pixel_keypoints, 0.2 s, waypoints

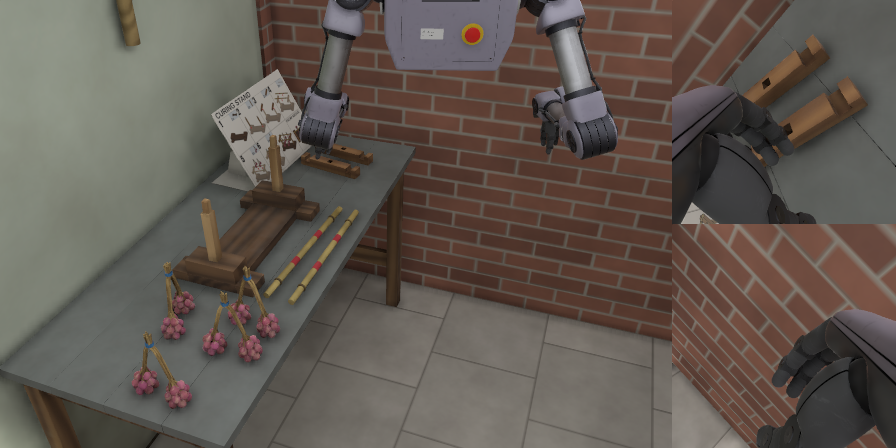R 636 -235 1945, 3 83 56, 12 -56 82, 34, tips 15 22 124, 23 71 125, 5 71 125, -13 71 122, -33 72 109. L -45 -237 2130, -20 87 46, -37 36 -86, 53, tips 15 -13 125, 24 -80 126, 5 -81 125, -14 -80 122, -35 -81 110. Base. Camera 1121, -3 -83 -56

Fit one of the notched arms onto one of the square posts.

R715327500710387502707377498t500500500i500500500r500500500l500500500 L492335519483391524494380520t500500500i500500500r500499500l500500500 B500500500
